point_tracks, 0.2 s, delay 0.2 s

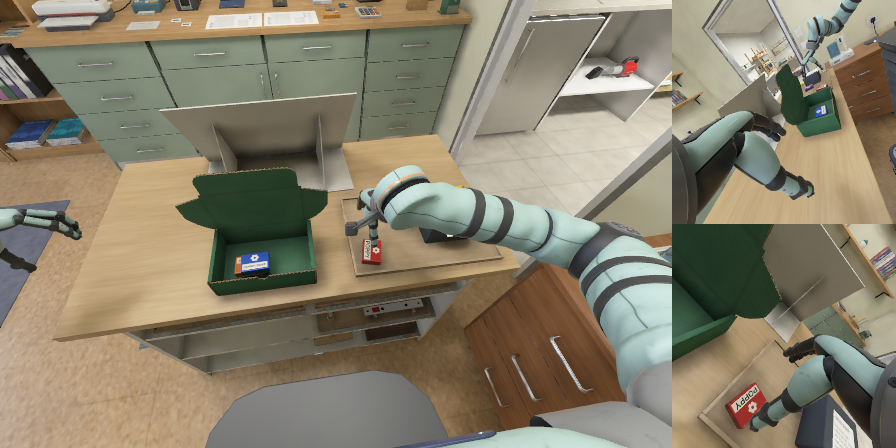R 66 -2 588, -1 61 79, -19 -78 60, 81, tips 12 -10 103, 18 87 105, 3 88 106. L -477 43 474, 35 59 73, -73 65 -18, 70, tips 13 2 104, 18 -81 105, 4 -81 105. Base. Head -8 50. Camera 1451, 1 -61 -80
0: (373.2, 180.0, 0.493)
1: (373.1, 241.9, 0.558)
2: (360.6, 204.1, 0.618)
3: (0.012, -0.010, 0.103)
4: (0.018, 0.087, 0.105)
5: (0.003, 0.088, 0.106)
10: (-44.4, 202.7, 0.387)
11: (25.1, 267.3, 0.466)
12: (74.5, 231.2, 0.482)
13: (0.013, 0.002, 0.104)
14: (0.018, -0.081, 0.105)
15: (0.004, -0.081, 0.105)
base: (0.000, 0.000, 0.000)
head: (-0.138, 0.871)

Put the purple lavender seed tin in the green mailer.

0: (410.9, 154.7, 0.546)
1: (409.1, 213.5, 0.612)
2: (390.2, 181.9, 0.670)
3: (0.012, -0.010, 0.104)
4: (0.018, 0.089, 0.105)
5: (0.003, 0.089, 0.106)
10: (-44.2, 202.6, 0.387)
11: (25.1, 267.3, 0.466)
12: (74.7, 231.1, 0.483)
14: (0.018, -0.080, 0.105)
15: (0.004, -0.080, 0.105)
head: (-0.137, 0.870)
